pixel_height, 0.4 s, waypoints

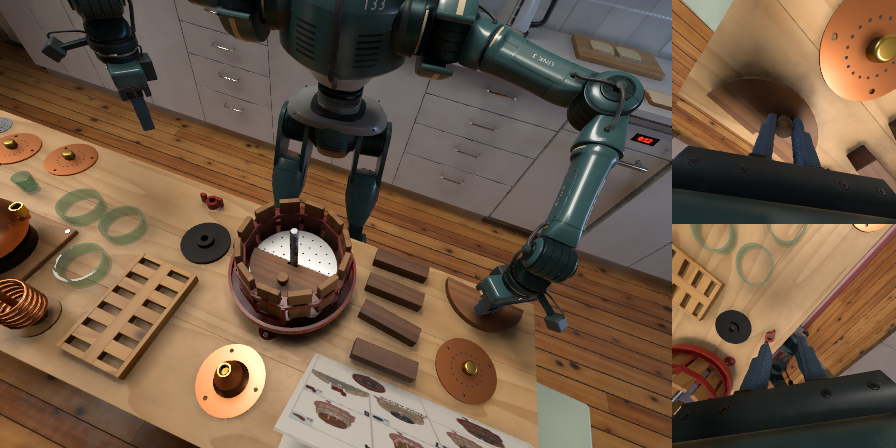R -337 409 538, -3 100 0, -54 -1 84, 34. L 398 616 260, -1 100 0, -98 -1 -18, 21. Base. Camera 653, 9 80 60, 99 -11 0

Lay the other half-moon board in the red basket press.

L490300072500488500479 B500500500
